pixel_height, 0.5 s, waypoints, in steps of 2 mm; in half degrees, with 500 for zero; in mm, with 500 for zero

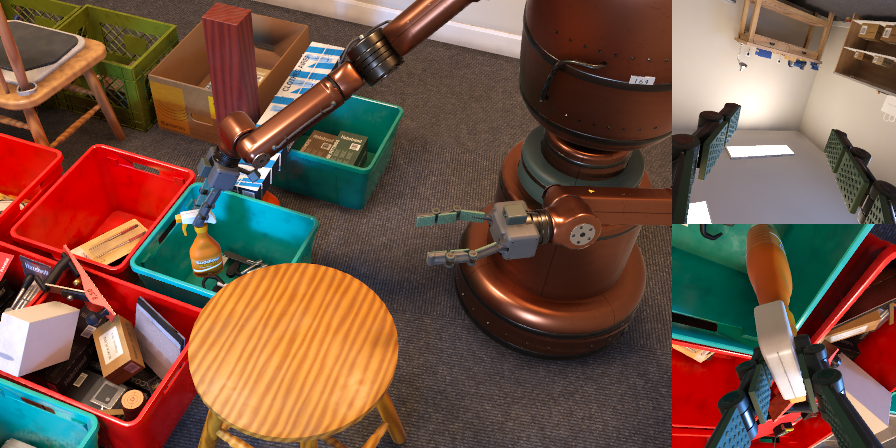R -342 1350 1331, -45 88 -15, 30 0 -95, 23. L 172 994 921, -99 0 -14, 14 0 -99, 82. Camera 1776, 0 72 69, 100 0 0

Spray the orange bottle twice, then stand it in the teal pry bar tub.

R198214214500500500489 L432237392
